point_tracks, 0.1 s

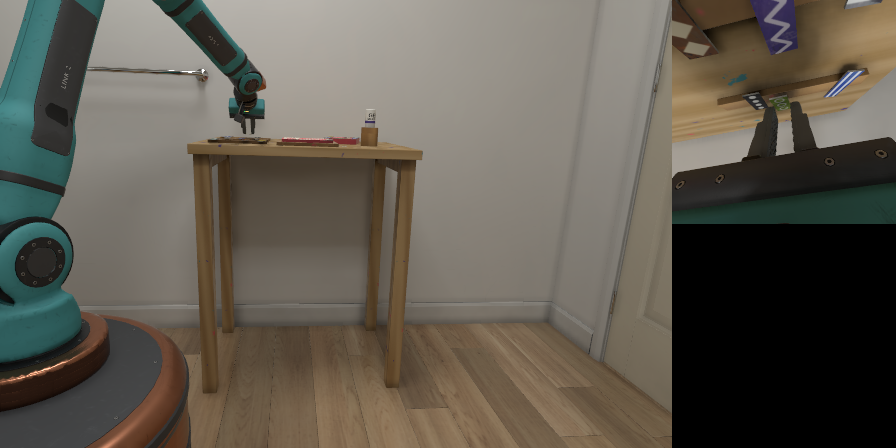R -298 -322 1468, -12 52 85, -99 0 -14, 17. Camera 869, 3 -97 -23
0: (245.7, 102.0, 1.366)
1: (253.1, 128.8, 1.470)
2: (242.1, 128.4, 1.465)

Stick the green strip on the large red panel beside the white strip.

0: (257.0, 90.2, 1.337)
1: (263.5, 118.4, 1.441)
2: (253.1, 118.0, 1.436)
